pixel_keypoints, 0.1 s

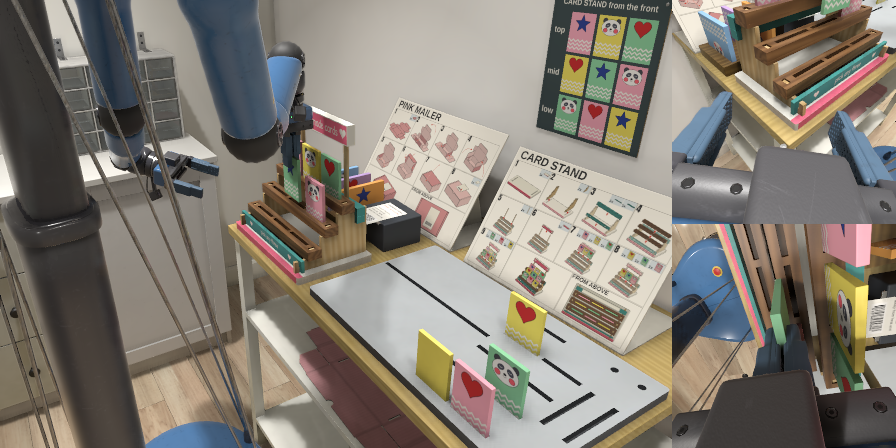R -102 -144 1296, 1 89 45, 86 -23 45, 7. L -333 -110 1466, 95 30 -5, -22 59 -77, 94. Base. Camera 666, -1 -90 -44

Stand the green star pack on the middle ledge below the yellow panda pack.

R456333514454411514462408512 L327414500 B500500500
